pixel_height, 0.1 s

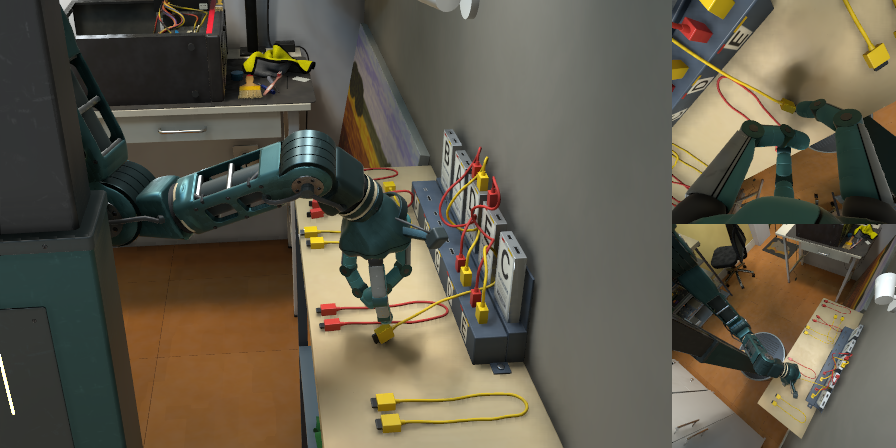R 65 624 924, 15 99 2, -89 15 -43, 30, tips 0 22 125, 22 13 152, -19 11 152. Base. Camera 688, 0 48 88, 100 0 0

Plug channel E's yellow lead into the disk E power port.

R388307053495498514501t500500499i500500500m500500500 B500500500
